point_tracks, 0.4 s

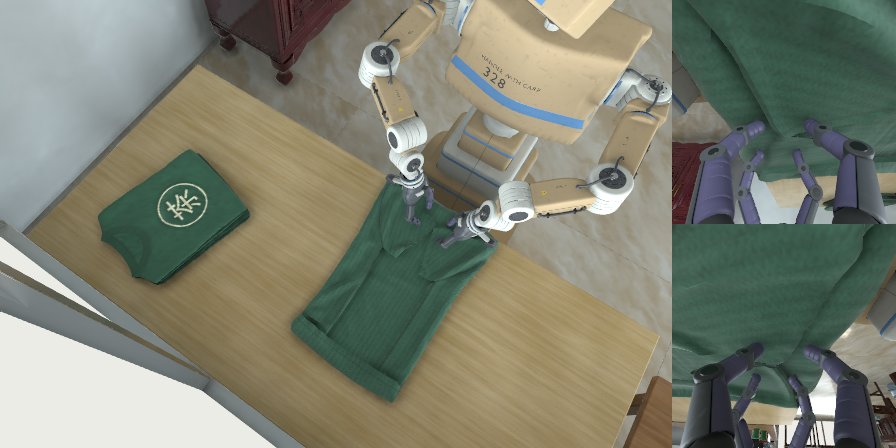R 246 -30 1444, 30 57 76, 57 -75 33, 46, tips 0 -32 146, 0 31 147. L 306 21 1421, -32 17 93, -57 76 -33, 45, tips 0 31 146, 0 -31 146. Base. Camera 2117, 1 -39 -92
0: (413.9, 185.9, 1.353)
1: (415.7, 221.1, 1.433)
2: (427.7, 203.8, 1.455)
3: (0.000, -0.032, 0.146)
4: (0.000, 0.031, 0.147)
10: (468.7, 223.2, 1.310)
11: (438.7, 239.6, 1.411)
12: (450.3, 221.9, 1.432)
13: (0.000, 0.031, 0.146)
14: (0.000, -0.031, 0.146)
base: (0.000, 0.000, 0.000)

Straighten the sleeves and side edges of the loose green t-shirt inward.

0: (413.6, 187.1, 1.353)
1: (418.4, 217.6, 1.440)
2: (424.3, 209.0, 1.451)
3: (0.000, -0.014, 0.142)
4: (0.000, 0.006, 0.139)
10: (468.0, 224.5, 1.311)
11: (438.9, 239.1, 1.414)
12: (448.8, 223.9, 1.432)
13: (0.000, 0.025, 0.145)
14: (0.000, -0.023, 0.145)
